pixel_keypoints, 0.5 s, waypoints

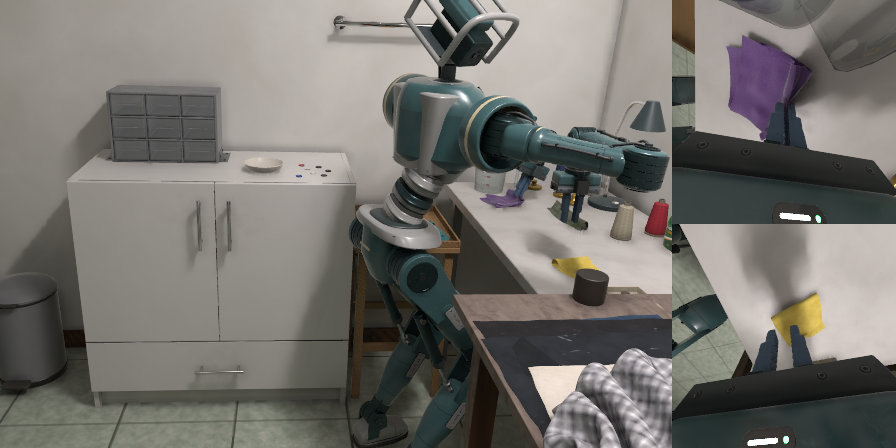R 613 -17 1613, -3 94 35, 100 1 8, 19. L 633 -106 2134, -39 89 24, 88 29 38, 3. Base. Camera 1416, 4 -94 -35

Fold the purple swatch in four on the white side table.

R738423500 L696405504685455502679452496 B500500500
